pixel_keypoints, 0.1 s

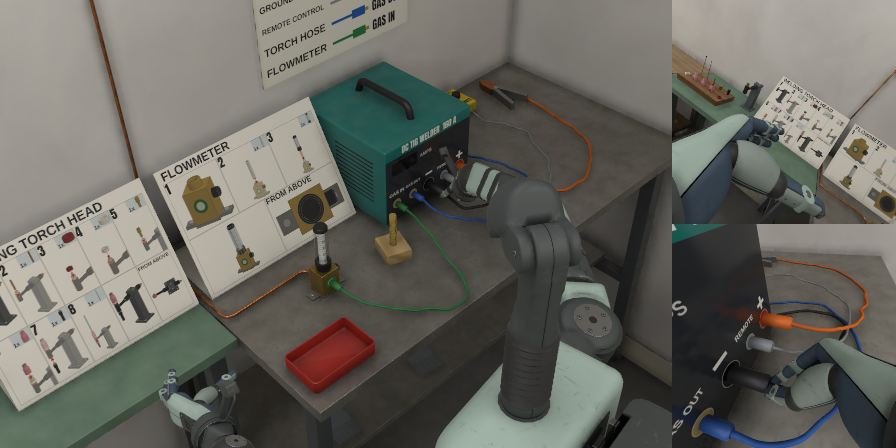R 262 -71 2015, -55 26 79, 79 -16 60, 0, tips 12 29 105, 14 44 106, 6 38 52, -9 36 47. L -207 235 1328, 17 -45 88, 98 -5 -21, 81, tips 13 10 103, 18 -89 104, 3 -89 105, -11 -90 102. Base. Camera 1322, -6 -76 -65

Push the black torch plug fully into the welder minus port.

R644429502604454500612452502t502521492i503480491m500500500r500500500 L340801502396724502335725502 B500500500
